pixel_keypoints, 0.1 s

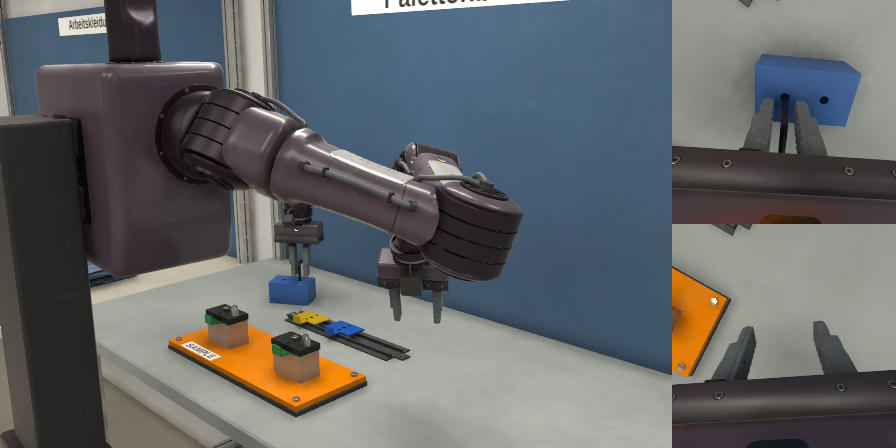R 135 148 1231, 12 80 59, 97 3 -24, 55. L -86 112 1800, 3 97 24, -96 -4 29, 19. Base. Camera 605, -3 -97 -23

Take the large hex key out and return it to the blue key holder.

R576548500 L462485498456556498471558498 B500500500
